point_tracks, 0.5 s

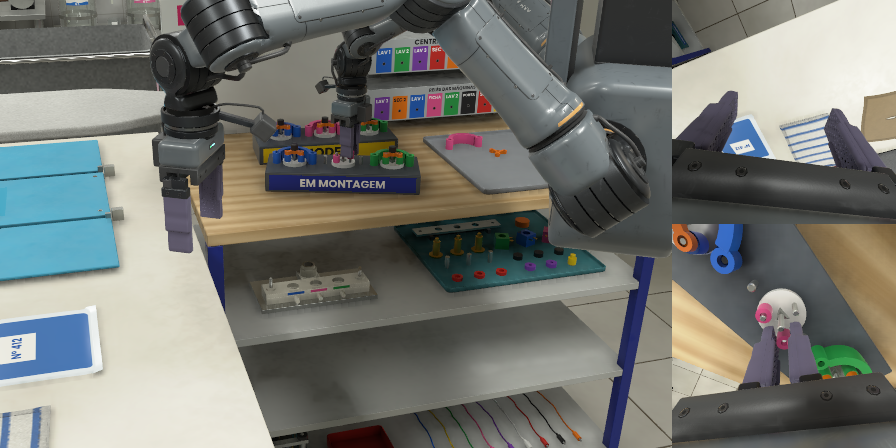R 31 -167 1991, -2 91 42, 52 -35 78, 15. L -175 1 1097, -2 91 42, -23 40 -89, 94. Base. Camera 770, 2 -91 -42
0: (350.3, 98.3, 1.941)
1: (344.8, 151.6, 1.978)
2: (352.6, 147.2, 2.005)
10: (190.8, 132.4, 1.046)
11: (178.1, 242.8, 1.046)
12: (211.5, 205.9, 1.147)
base: (0.000, 0.000, 0.000)

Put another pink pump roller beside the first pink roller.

0: (350.3, 102.7, 1.945)
1: (343.0, 156.7, 1.976)
2: (354.1, 150.4, 2.015)
10: (190.7, 132.4, 1.046)
11: (178.0, 242.8, 1.046)
12: (211.4, 205.9, 1.147)
